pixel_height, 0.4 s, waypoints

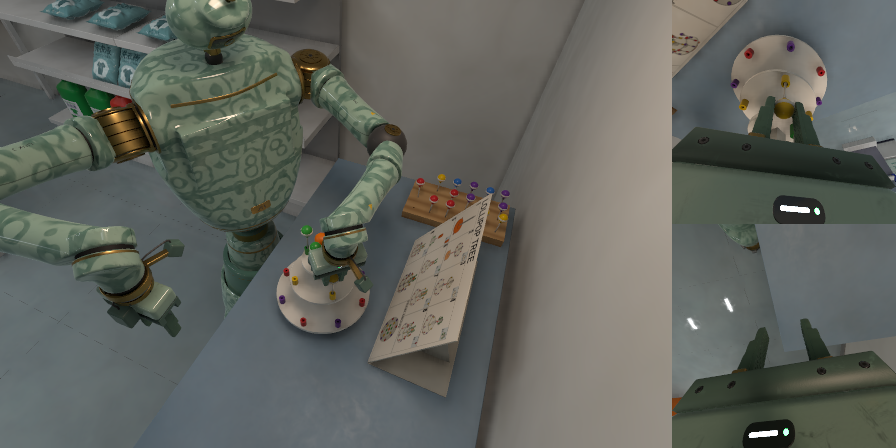R -307 610 306, 1 100 1, 93 0 -36, 45. L -1 700 465, -9 98 16, -93 -3 -36, 26. Base. Camera 892, 1 74 67, 100 -1 0

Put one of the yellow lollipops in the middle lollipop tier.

R161322282500500500500 L332277192500500500517 B500500500
